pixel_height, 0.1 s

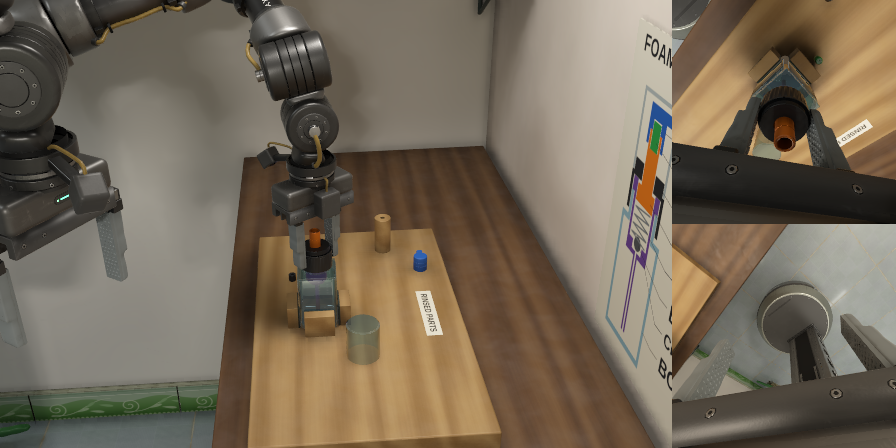R -256 395 607, 0 100 0, -52 0 -85, 110. L -47 593 1014, 0 100 0, 80 0 60, 47. Base. Camera 738, -1 47 88, 100 3 0

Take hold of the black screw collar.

R067296343 L314252145500561500494 B500500500
